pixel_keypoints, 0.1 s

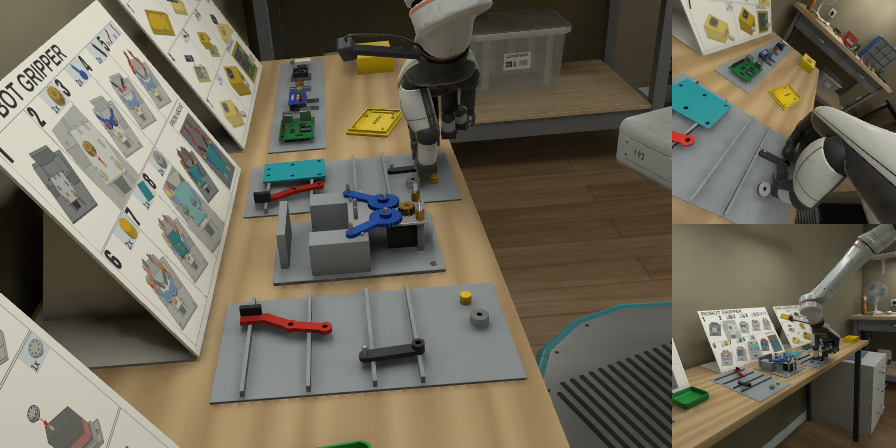R 123 -79 1022, 9 89 44, 2 -44 90, 4, tips 24 48 155, 25 85 157, 9 62 105, -14 57 93, -30 55 85. Camera 1255, -9 -86 -50

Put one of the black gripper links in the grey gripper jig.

R582294501586421503585413499t500500500i500500500m500501500r500500500l500501499
